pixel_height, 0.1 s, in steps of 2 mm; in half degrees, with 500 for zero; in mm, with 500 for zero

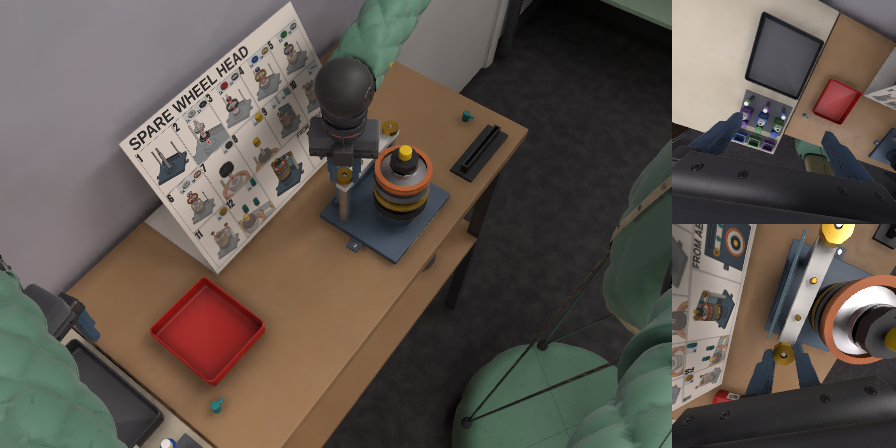R 5 895 671, 0 100 0, 100 0 -6, 27. L -332 718 252, 0 100 0, 47 0 88, 110. Camera 1903, -1 84 54, 100 1 0

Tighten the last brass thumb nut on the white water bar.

R343173504500505500513 L054374592500500500500
